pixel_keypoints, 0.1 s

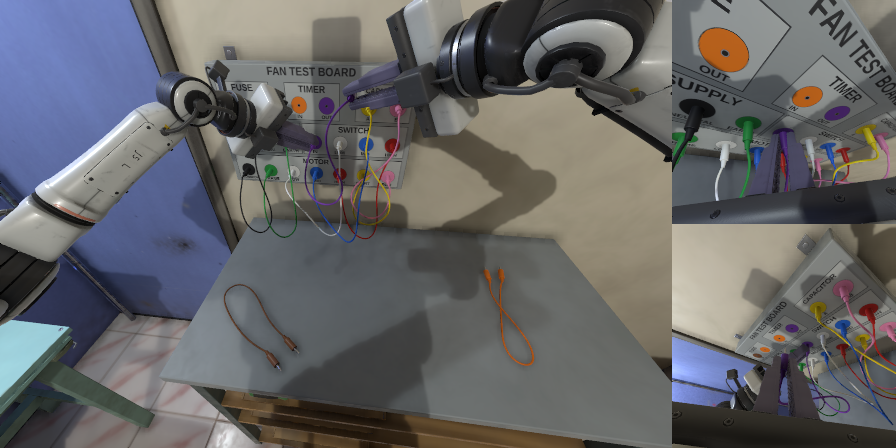R 31 -196 373, -54 -24 81, 47 71 52, 11. L -60 -184 555, 57 -4 82, 70 -49 -52, 11. Base. Head 0 40. Camera 503, 0 -77 -64

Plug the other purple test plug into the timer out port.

R583277499516297506522316492 L430355498479368490466388504 B500500500
